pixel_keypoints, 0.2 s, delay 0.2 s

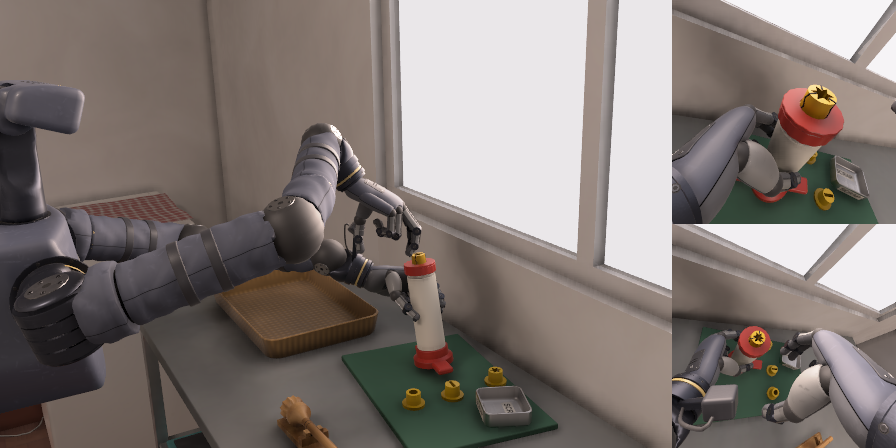R 89 42 1406, 5 95 29, 99 1 -17, 74, tips 15 2 124, 23 91 125, 6 91 125, -10 40 66, -22 39 60. L 176 163 1477, 53 66 -53, -81 21 -54, 45, tips 13 -14 124, 25 -72 125, 6 -76 125, -10 -41 57, -22 -41 52. Base. Camera 725, -5 -95 -29

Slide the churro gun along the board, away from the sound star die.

R546437500523532500571533500t500501500i500500500m500501500r500500500l500500500 L526568487550638489570628484t507453483i496523493m500524491r500500500l500499499 B500500500
